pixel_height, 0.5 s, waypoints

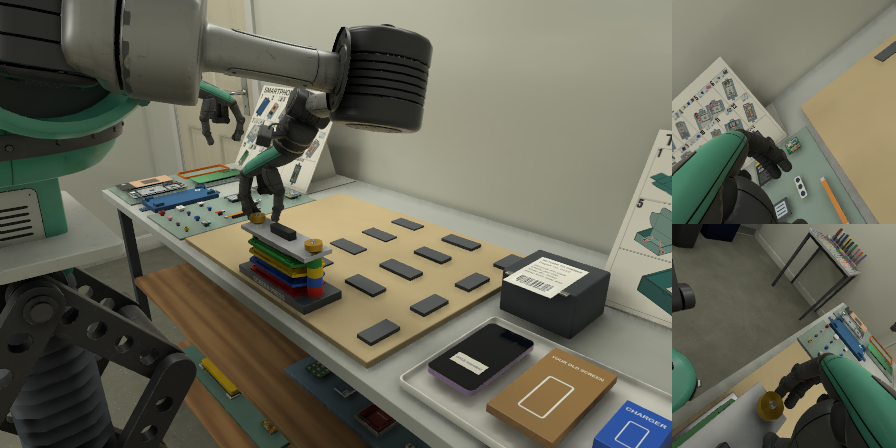R -143 314 865, 1 100 1, -87 0 50, 34, tips 16 24 124, 24 73 126, 7 71 125, -10 40 66, -21 39 60. L -270 226 1150, 0 100 -1, -77 -1 -63, 50, tips 15 -14 124, 23 -79 125, 6 -79 125, -10 -41 66, -22 -39 60. Base. Camera 437, -1 37 93, 100 3 0

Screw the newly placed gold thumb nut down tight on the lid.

R252215122500500500498t500500500i500496500m499499500r500500500l500500500 L223136210500500500499t500500500i500500500m500500500r500500500l500500500 B501500499
